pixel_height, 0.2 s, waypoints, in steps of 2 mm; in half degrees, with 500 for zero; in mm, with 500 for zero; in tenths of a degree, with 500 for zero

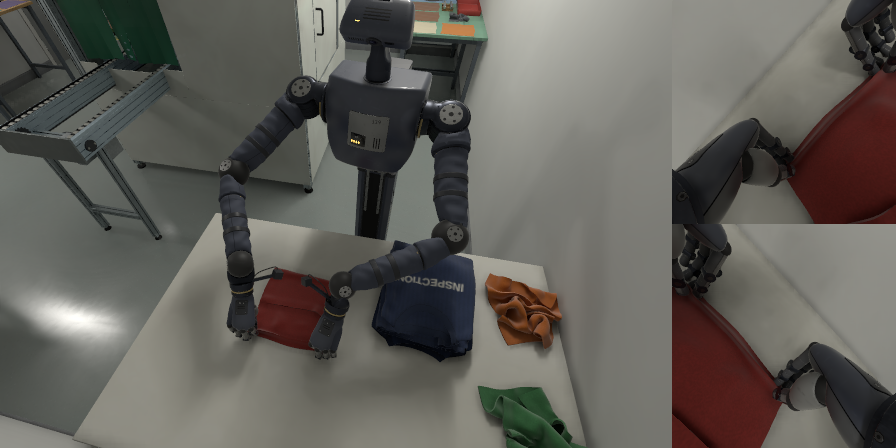R -251 927 394, 0 100 0, 2 0 -100, 2, tips 15 36 126, 21 53 126, 4 53 127, -13 47 121, -28 49 110. L -48 927 344, 0 100 0, 45 0 89, 1, tips 15 -36 126, 21 -52 126, 4 -52 127, -12 -48 122, -28 -51 109. Base. Camera 1767, -1 75 66, 100 1 0

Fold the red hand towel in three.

R253329419500500500498t502526491i499488495m500493496r500501501l500499500 L321345418500500500499t504464483i497521490m501509494r500501500l500502500 B500500500
